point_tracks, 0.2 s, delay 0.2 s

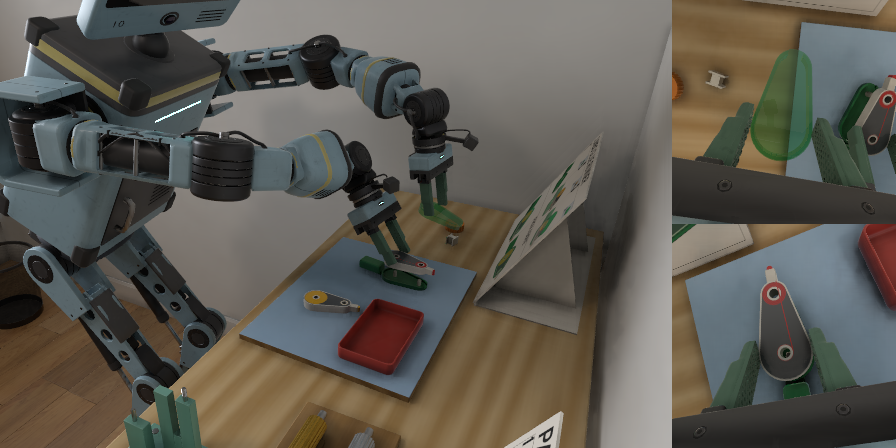R 124 60 1090, 47 88 7, -58 37 -73, 46. L 214 -41 1146, 16 93 34, -58 37 -73, 55. Base. Camera 1419, 2 -89 -46
0: (368.5, 200.4, 1.082)
1: (403.8, 246.0, 1.114)
2: (387.8, 259.1, 1.066)
10: (429.3, 149.3, 1.105)
11: (426.8, 209.9, 1.119)
12: (442.2, 198.0, 1.173)
base: (0.000, 0.000, 0.000)

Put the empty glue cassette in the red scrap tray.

0: (368.5, 198.1, 1.080)
1: (402.3, 245.1, 1.107)
2: (389.6, 255.4, 1.069)
10: (429.4, 149.4, 1.105)
11: (428.4, 208.8, 1.124)
12: (440.8, 199.2, 1.168)
